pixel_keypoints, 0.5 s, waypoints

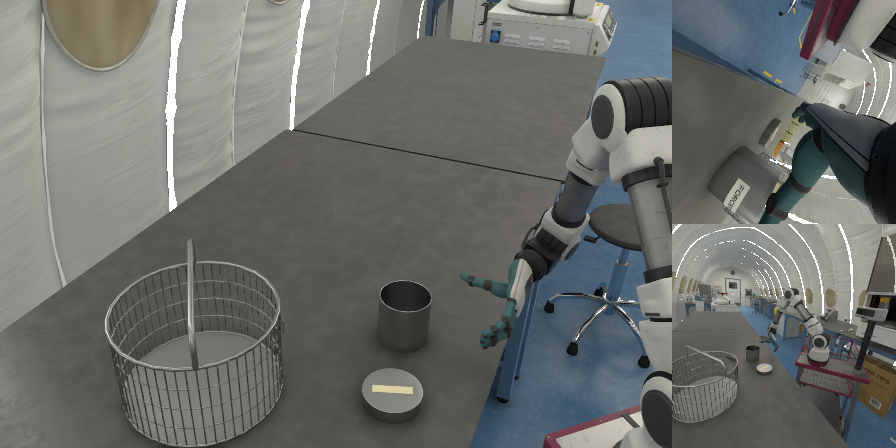R 250 162 1195, -97 21 9, 8 67 -74, 96, tips 15 -36 107, 21 130 107, 4 130 108, -12 131 105. Camera 831, 1 -86 -51

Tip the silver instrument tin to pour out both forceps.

R690605518622581515634650517t500500500i500500500m500501501
